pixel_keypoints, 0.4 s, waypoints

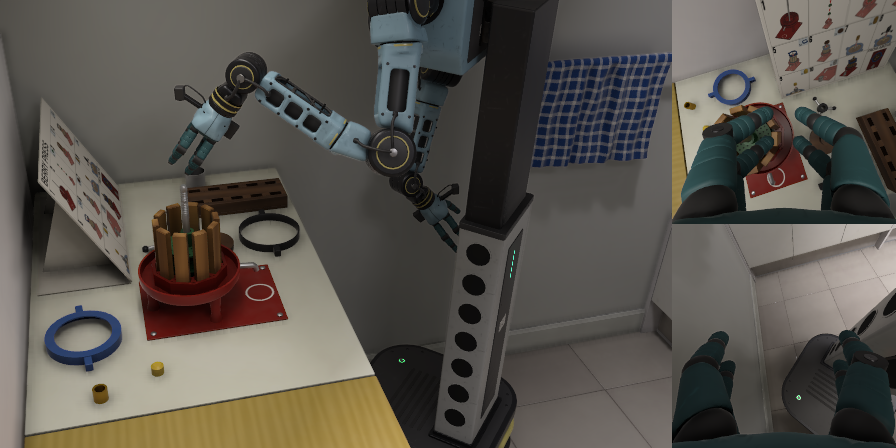R 322 14 2217, 65 54 52, 9 63 -77, 112, tips 19 -66 131, 19 66 131, -19 66 131, -19 -66 131. L -297 -127 1617, -60 69 41, 3 -49 87, 22, tips 19 19 131, 19 -19 131, -19 -19 131, -19 18 131. Base. Camera 1857, 3 -85 -52

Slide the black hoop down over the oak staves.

R592469500613483500623530500r500500500 L381326495349387496346400496t500500500i500500500m500500499r500500499 B500500500
